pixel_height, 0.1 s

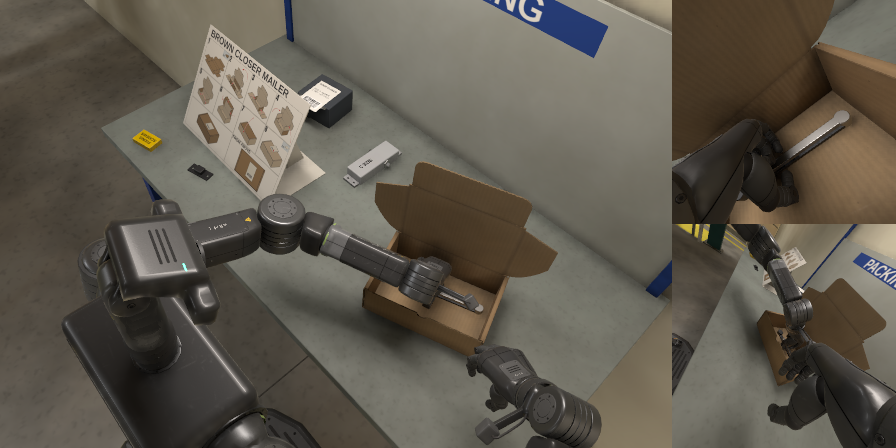R 261 936 348, -3 99 10, -31 -11 95, 44, tips 15 15 124, 21 74 125, 4 75 126, -12 75 121, -28 79 109. L 230 1109 632, 0 100 0, -47 0 -88, 16, tips 17 -25 106, 17 -68 107, 6 -43 73, -10 -40 65, -21 -39 59. Base. Camera 1107, 0 80 60, 100 0 0

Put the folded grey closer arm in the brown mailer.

R482384172500500500489t500503500i500500499m500499500r500500500l501498499 L432292000500500500484t502479492i504519491m500500498r500500497l501499498 B500500500
